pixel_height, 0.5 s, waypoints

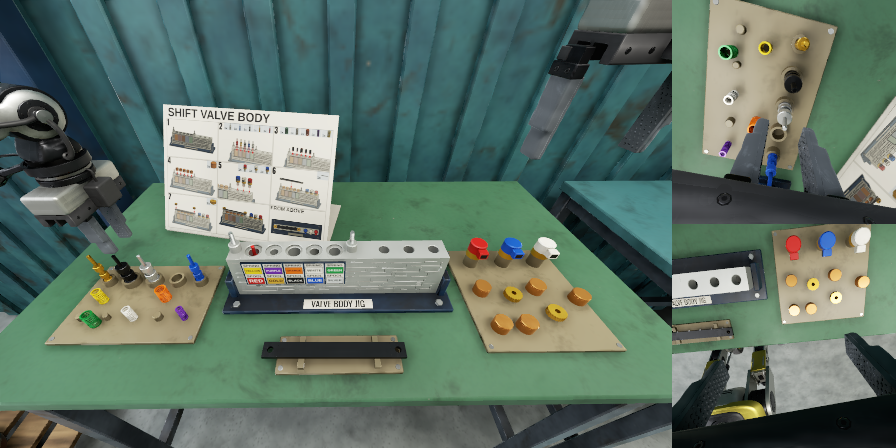R 263 108 264, 0 100 0, 99 0 14, 110. L -380 307 328, 0 100 0, -1 0 100, 30. Base. Head -8 40. Camera 441, 0 64 77, 100 0 0

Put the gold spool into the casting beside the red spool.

R586141333 L077245115501499500500
